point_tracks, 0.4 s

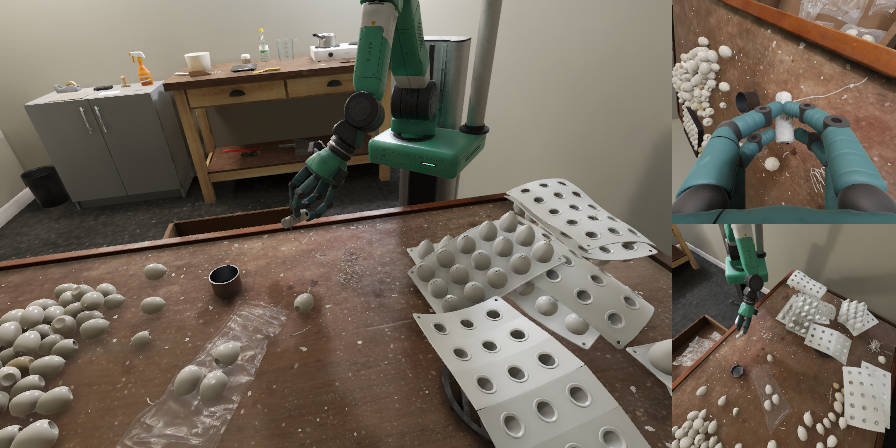R -80 -33 823, -56 78 27, 64 20 74, 0, tips 18 -7 146, 18 6 146, -18 18 147, -18 -17 147. Camera 520, -7 -84 -53
0: (328.9, 164.3, 0.791)
1: (296.2, 207.1, 0.816)
2: (302.5, 209.2, 0.831)
3: (0.018, -0.007, 0.146)
4: (0.018, 0.006, 0.146)
5: (-0.018, 0.018, 0.147)
6: (-0.018, -0.017, 0.147)

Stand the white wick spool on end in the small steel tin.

0: (312.1, 164.4, 0.778)
1: (281.7, 210.1, 0.801)
2: (289.5, 213.3, 0.811)
3: (0.018, -0.006, 0.145)
4: (0.018, 0.004, 0.144)
5: (-0.018, 0.013, 0.145)
6: (-0.018, -0.011, 0.145)
